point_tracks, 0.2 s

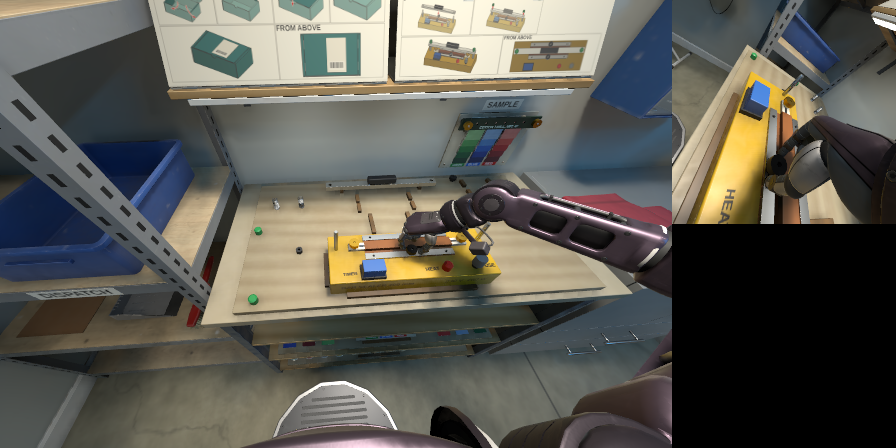R 180 57 533, 0 66 76, -93 -27 24, 18, tips 12 17 105, 14 58 106, 6 38 59, -8 35 52, -18 34 46. Base. Camera 543, 0 -66 -75
0: (426.1, 212.1, 0.442)
1: (418.7, 249.3, 0.529)
2: (402.6, 244.6, 0.538)
3: (0.012, 0.017, 0.105)
4: (0.014, 0.058, 0.106)
5: (0.006, 0.038, 0.059)
6: (-0.008, 0.035, 0.052)
7: (-0.018, 0.034, 0.046)
base: (0.000, 0.000, 0.000)

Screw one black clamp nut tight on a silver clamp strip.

0: (426.1, 212.0, 0.443)
1: (417.3, 248.9, 0.530)
2: (404.0, 245.0, 0.537)
3: (-0.002, 0.023, 0.105)
4: (0.027, 0.052, 0.106)
5: (0.006, 0.038, 0.058)
6: (-0.008, 0.035, 0.051)
